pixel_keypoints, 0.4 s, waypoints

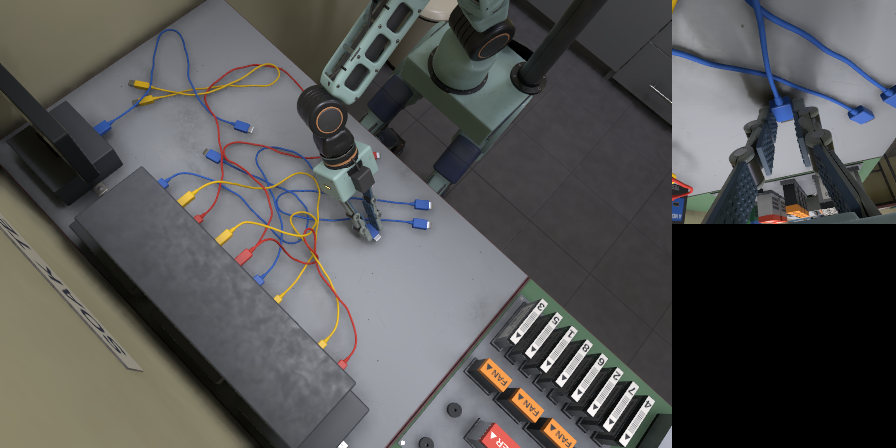R 66 4 1004, 32 66 69, 68 -66 31, 19. Base. Camera 1786, 12 -32 -94

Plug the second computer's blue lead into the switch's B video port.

R502371416511458420520451414 B500500500
